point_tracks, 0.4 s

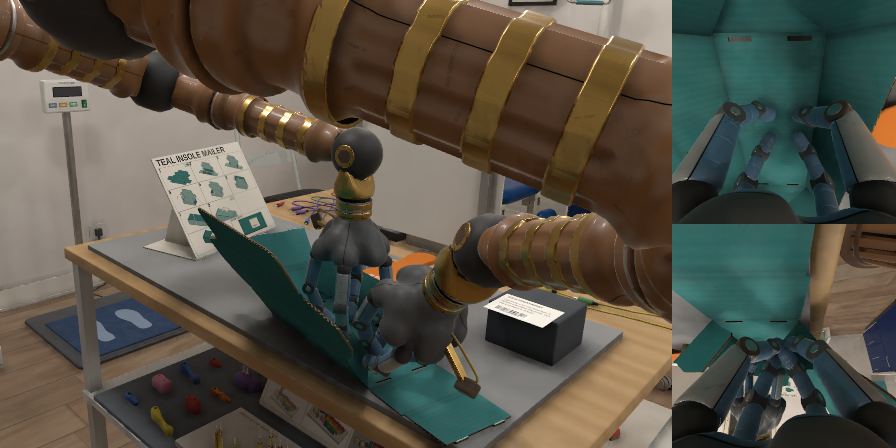R 59 181 877, -39 54 75, -86 -49 -10, 0, tips 0 -13 180, 14 1 183, 1 2 172, -13 0 181. L 19 160 1042, -5 96 28, 20 -26 94, 40, tips 0 29 179, 30 -1 179, 0 -30 179, -30 1 179. Base. Camera 1308, 3 -96 -29
0: (417.1, 313.5, 0.787)
1: (382.0, 352.4, 0.878)
2: (370.0, 345.8, 0.876)
3: (0.000, -0.013, 0.180)
4: (0.014, 0.001, 0.183)
5: (0.001, 0.002, 0.172)
6: (-0.013, 0.000, 0.181)
10: (350.2, 250.2, 1.008)
11: (349.3, 310.1, 1.070)
12: (342.7, 324.3, 1.013)
13: (0.000, 0.029, 0.179)
14: (0.030, -0.001, 0.179)
15: (0.000, -0.030, 0.179)
16: (-0.030, 0.001, 0.179)
base: (0.000, 0.000, 0.000)

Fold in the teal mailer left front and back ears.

0: (416.5, 314.3, 0.789)
1: (381.5, 353.1, 0.880)
2: (369.6, 346.5, 0.878)
3: (0.000, -0.010, 0.178)
4: (0.002, 0.000, 0.176)
5: (0.000, 0.008, 0.176)
6: (-0.002, 0.000, 0.176)
10: (350.2, 256.8, 1.014)
11: (348.4, 315.2, 1.079)
12: (340.4, 332.0, 1.012)
13: (0.000, 0.040, 0.183)
14: (0.030, 0.000, 0.179)
16: (-0.045, -0.003, 0.185)
